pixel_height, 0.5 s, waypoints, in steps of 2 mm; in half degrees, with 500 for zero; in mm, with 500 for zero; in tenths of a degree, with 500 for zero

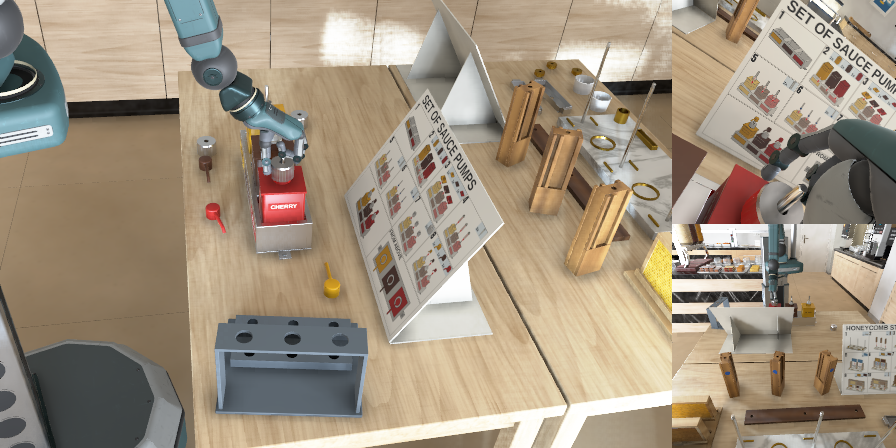R -51 749 1070, 0 100 8, 100 0 -4, 22, tips -5 21 124, 34 72 125, 6 45 69. Base. Camera 1723, 4 64 77, 100 -7 0

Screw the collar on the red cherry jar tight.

R281162487500500500478t508513501i496487499m500500499 B500500500
